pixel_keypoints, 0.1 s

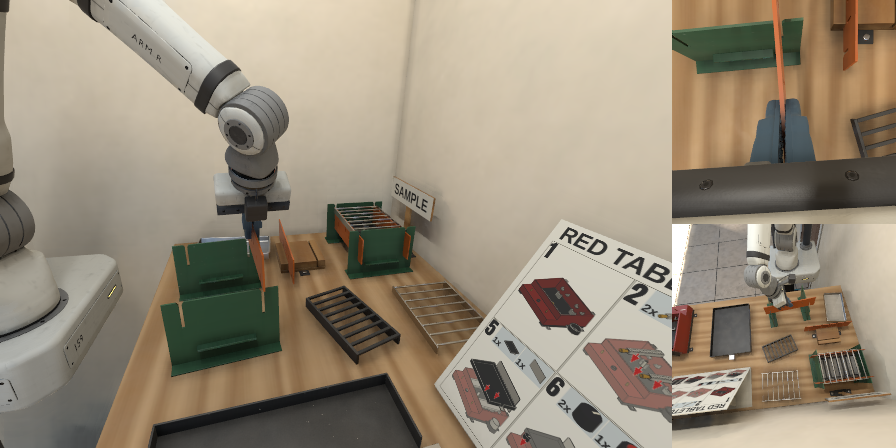R -151 12 576, -21 64 74, 93 -9 35, 2. Camera 1258, 4 -93 -37

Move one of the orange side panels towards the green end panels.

R418440504411513505421512502
